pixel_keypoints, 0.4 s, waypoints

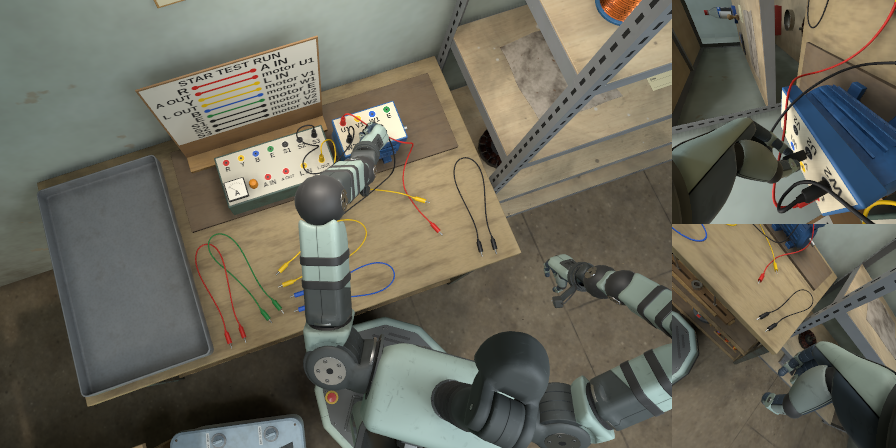R 530 140 1299, 8 54 84, -26 -80 54, 17, tips 13 19 104, 12 60 105, 6 36 62, -8 34 55. L 75 -233 1360, -38 -41 83, -84 53 -12, 0, tips 12 -32 105, 13 -51 106, 5 -38 53, -8 -36 47. Base. Camera 2268, 0 -24 -97

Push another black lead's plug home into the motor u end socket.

R727548500717593500709574500t500500500i500500500m500500500r500501500 L550379489524364490533355491t500509500i500496500m500501507r500502509 B500500500
